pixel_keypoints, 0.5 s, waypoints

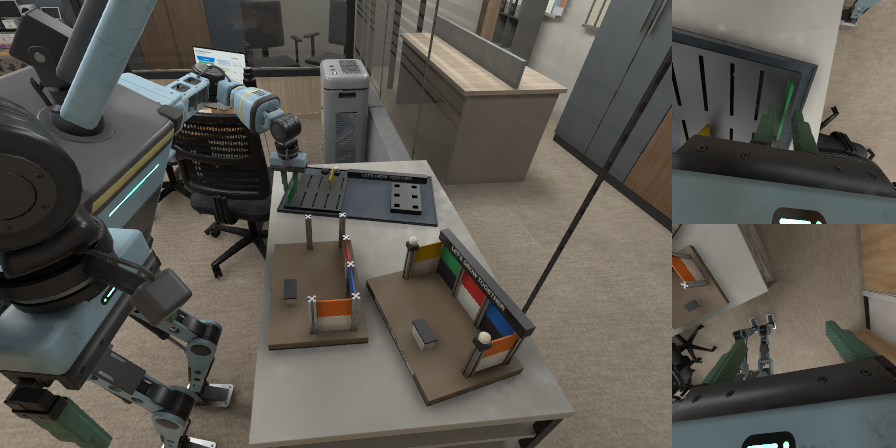R -188 130 320, 0 77 64, -9 64 -77, 110. L -151 -122 1156, -1 78 63, -99 -9 10, 23. Base. Camera 699, 1 -77 -63

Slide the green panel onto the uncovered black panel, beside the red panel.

R234579500 L451396500451444499457445501
